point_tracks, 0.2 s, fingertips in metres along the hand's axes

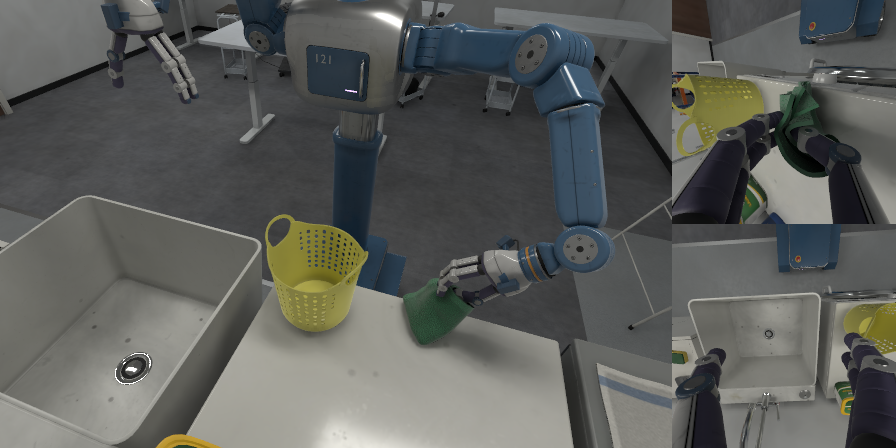R -324 -243 651, -4 75 66, 95 23 -21, 126, tips 0 -75 146, 12 74 147, -12 74 147. L 211 123 702, -70 36 62, 64 70 32, 2, tips 0 13 147, 12 -7 148, -12 -5 148. Camera 650, 4 -75 -66
0: (128.4, 7.7, 0.572)
1: (116.8, 78.9, 0.667)
2: (187.0, 91.5, 0.636)
3 thumb: (0.000, -0.075, 0.146)
4 index: (0.012, 0.074, 0.147)
5 middle: (-0.012, 0.074, 0.147)
10: (508.7, 270.0, 0.628)
11: (449.2, 291.6, 0.705)
12: (442.9, 284.2, 0.698)
13 thumb: (0.000, 0.013, 0.147)
14 index: (0.012, -0.007, 0.148)
15 middle: (-0.012, -0.005, 0.148)

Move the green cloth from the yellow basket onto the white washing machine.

0: (128.5, 7.5, 0.573)
1: (116.9, 78.7, 0.667)
2: (187.0, 91.3, 0.636)
10: (506.9, 276.8, 0.638)
11: (448.0, 296.7, 0.715)
12: (442.4, 290.0, 0.709)
13 thumb: (0.000, -0.007, 0.137)
14 index: (0.012, 0.009, 0.140)
15 middle: (-0.012, 0.010, 0.140)
